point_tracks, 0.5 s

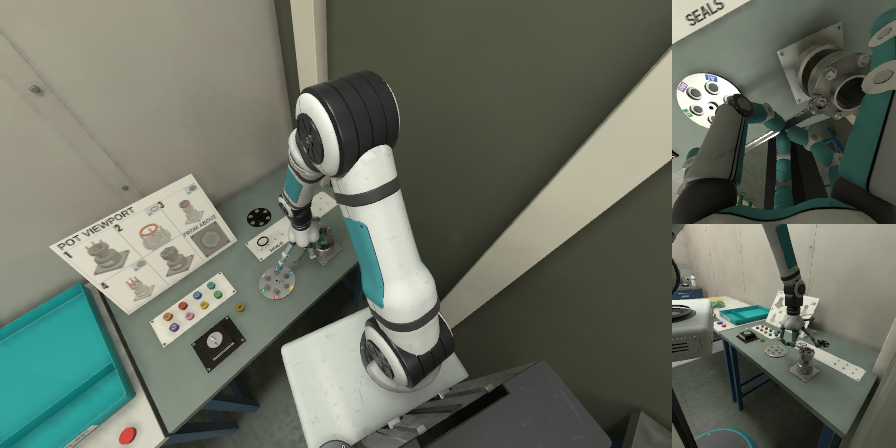R -93 84 898, 6 57 82, 85 40 -34, 8, tips 0 -13 131, 111 -36 130, 7 10 133, -7 9 132, -111 -37 129. Camera 885, 0 -60 -80
0: (302.3, 227.8, 0.800)
1: (304.8, 245.5, 0.902)
2: (311.5, 249.0, 0.893)
3: (0.000, -0.013, 0.131)
4: (0.111, -0.036, 0.130)
5: (0.007, 0.010, 0.133)
6: (-0.007, 0.009, 0.132)
7: (-0.111, -0.037, 0.129)

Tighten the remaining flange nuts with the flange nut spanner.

0: (301.8, 230.0, 0.795)
1: (304.8, 247.7, 0.897)
2: (310.7, 250.7, 0.889)
3: (0.000, -0.011, 0.130)
4: (0.112, -0.036, 0.129)
5: (0.007, 0.008, 0.132)
6: (-0.006, 0.007, 0.130)
7: (-0.111, -0.037, 0.130)
